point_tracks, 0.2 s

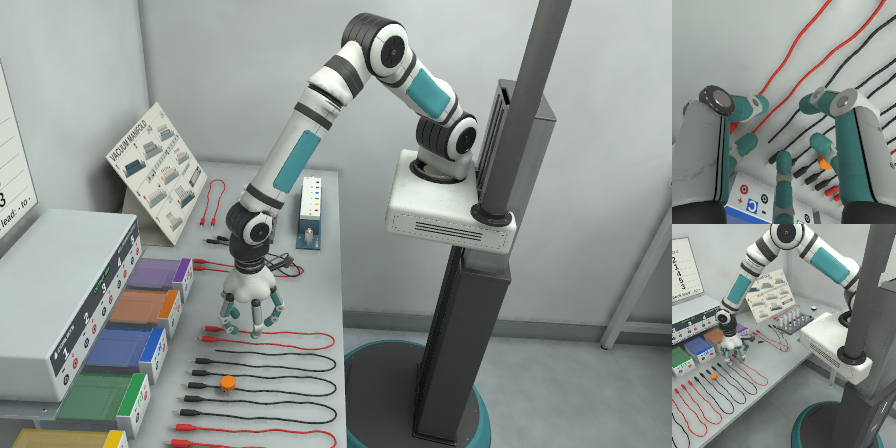R -186 208 1077, -9 84 54, -21 51 -83, 59, tips 0 -38 146, 36 -12 146, 22 30 146, -22 31 147, -36 -12 146. Base. Camera 843, 9 -84 -53
0: (248.6, 276.0, 1.013)
1: (255.2, 307.4, 1.110)
2: (242.0, 332.2, 1.044)
3: (0.000, -0.038, 0.146)
4: (0.036, -0.012, 0.146)
5: (0.022, 0.030, 0.146)
6: (-0.022, 0.031, 0.147)
7: (-0.036, -0.012, 0.146)
base: (0.000, 0.000, 0.000)

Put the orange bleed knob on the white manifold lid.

0: (241.2, 290.4, 0.980)
1: (242.6, 320.8, 1.078)
2: (241.0, 348.6, 1.012)
3: (0.000, -0.037, 0.146)
4: (0.036, -0.012, 0.147)
5: (0.022, 0.031, 0.146)
6: (-0.022, 0.031, 0.146)
